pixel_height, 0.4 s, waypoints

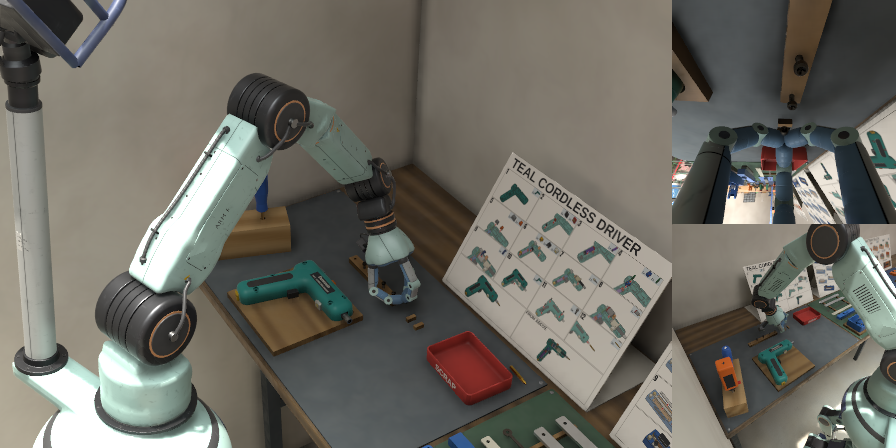R 133 1228 1405, 30 87 -40, 95 -25 16, 1, tips 0 -8 132, 7 5 133, -7 4 132. Base. Camera 1263, 0 59 80, 100 0 0

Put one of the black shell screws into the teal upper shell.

R401291058497491514499t500501499i498498498m501499499 B500500500
